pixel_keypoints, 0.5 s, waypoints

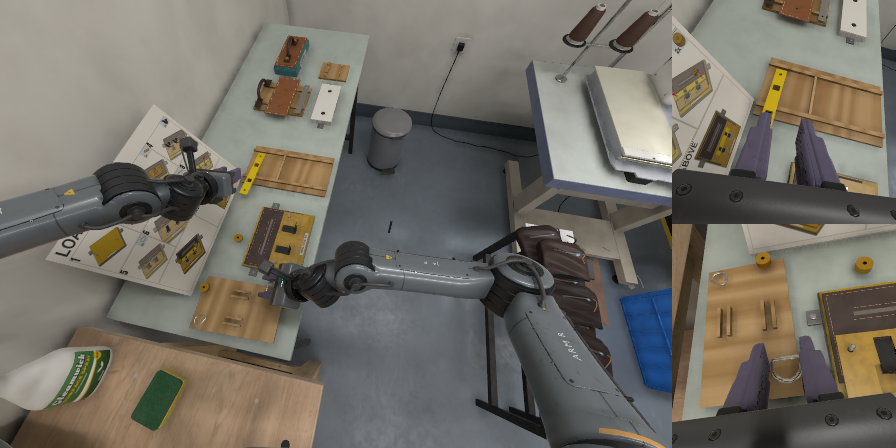R -174 159 638, -70 19 69, 15 -90 40, 32. L -277 -133 660, 8 -40 91, 99 10 -4, 27. Base. Camera 1550, 0 -41 -91

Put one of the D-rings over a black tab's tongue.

R477498542447516548449505528 L369441500 B500500500
